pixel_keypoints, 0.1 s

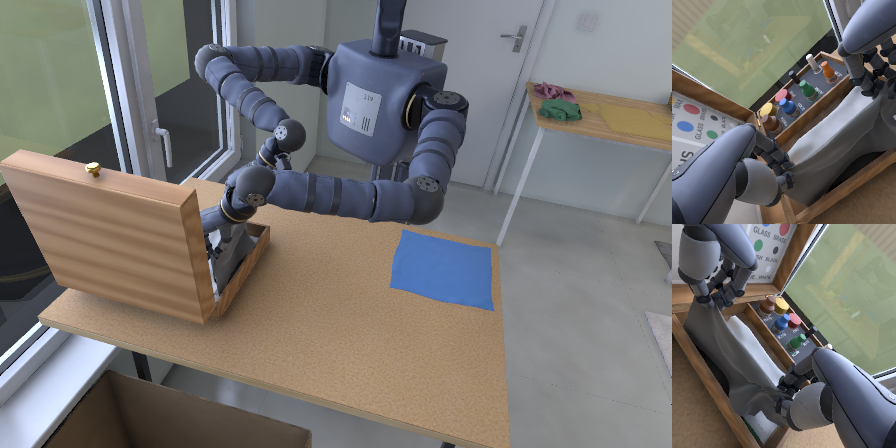R -220 -24 1086, -8 83 55, -98 2 -18, 0, tips 15 42 123, 20 56 125, 4 57 125, -12 52 122, -28 54 109. L -253 61 943, -10 83 55, 95 25 -21, 0, tips 16 -43 122, 20 -56 125, 4 -56 124, -12 -53 122, -28 -55 109. Base. Camera 1569, 9 -81 -58

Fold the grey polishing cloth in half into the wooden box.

R409416499415484499407483499t501508497i500494498m500496498r500500500l500500500 L375470501382545500374541501t501492497i500507498m500500500r500500500l500500500
